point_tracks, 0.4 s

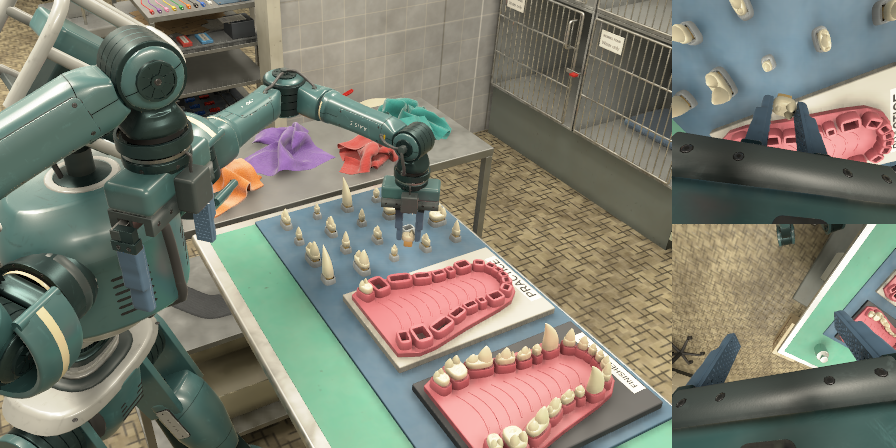R -163 39 711, 1 82 57, 35 -53 77, 110. L 147 19 1408, 1 83 56, 99 8 -14, 26. Base. Camera 910, -1 -82 -57
0: (157.1, 158.2, 0.644)
1: (139.5, 300.5, 0.661)
2: (206.7, 227.0, 0.762)
10: (410.4, 181.6, 1.340)
11: (418.9, 233.5, 1.405)
12: (396.4, 231.6, 1.411)
base: (0.000, 0.000, 0.000)

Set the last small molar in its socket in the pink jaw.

0: (156.9, 158.3, 0.644)
1: (139.4, 300.6, 0.661)
2: (206.6, 227.0, 0.762)
10: (409.6, 218.0, 1.238)
11: (410.6, 273.5, 1.300)
12: (401.7, 268.7, 1.312)
